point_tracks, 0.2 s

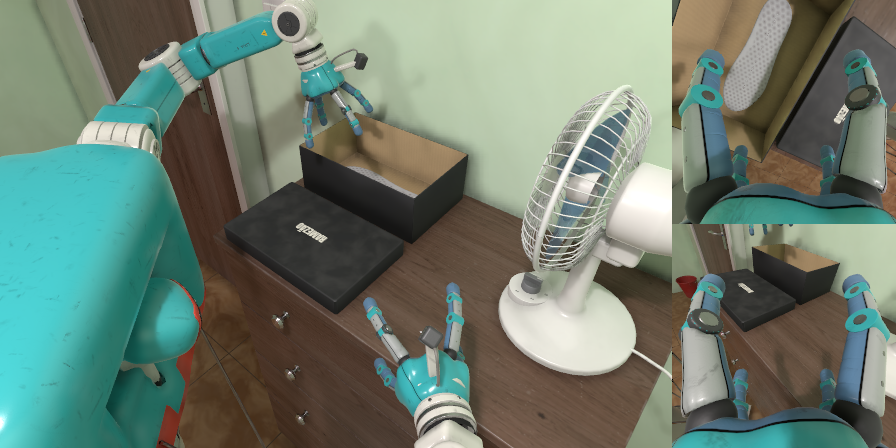R 102 136 615, -7 -48 87, 81 48 33, 126, tips 0 -73 123, 72 0 123, 0 72 123, -72 0 123. L 7 -198 962, 37 79 49, 46 30 -84, 126, tips 0 73 123, 73 0 123, 0 -73 123, -72 0 123. Camera 673, -6 -75 -65
0: (438.5, 405.5, 0.510)
1: (369.5, 305.0, 0.591)
2: (456.0, 351.6, 0.639)
3: (0.000, -0.073, 0.123)
4: (0.072, 0.000, 0.123)
5: (0.000, 0.072, 0.123)
6: (-0.072, 0.000, 0.123)
10: (315.0, 67.2, 0.903)
11: (356.6, 128.9, 0.901)
12: (322.4, 119.7, 1.023)
13: (0.000, 0.073, 0.123)
14: (0.073, 0.000, 0.123)
15: (0.000, -0.073, 0.123)
16: (-0.072, 0.000, 0.123)

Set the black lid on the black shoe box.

0: (429.4, 398.1, 0.534)
1: (370.0, 300.2, 0.618)
2: (451.6, 351.4, 0.662)
10: (291.6, 68.0, 0.907)
11: (333.1, 126.9, 0.888)
12: (310.4, 121.7, 1.020)
13: (0.000, 0.072, 0.123)
